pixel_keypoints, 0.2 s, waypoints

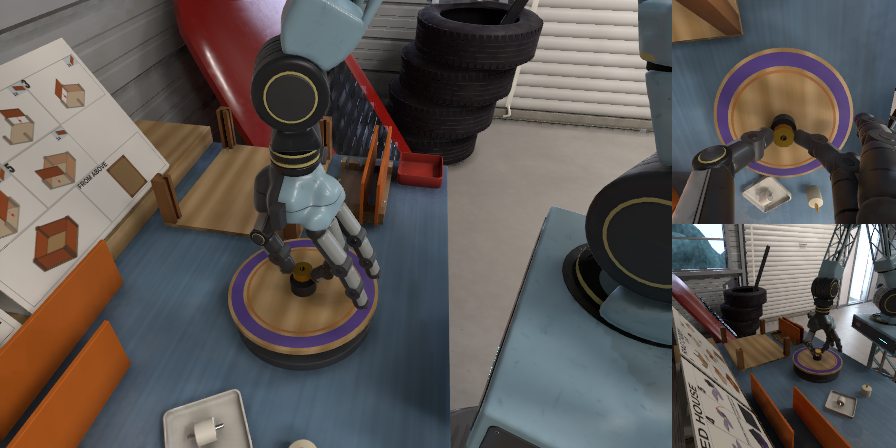R -49 61 645, 0 77 64, 94 22 -26, 24, tips 0 -26 175, 30 99 175, 0 22 178, -30 99 175. Camera 1383, 0 -77 -64

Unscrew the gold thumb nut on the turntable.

R462463500456559494476562506t500508498i500500500m500488496r500500500
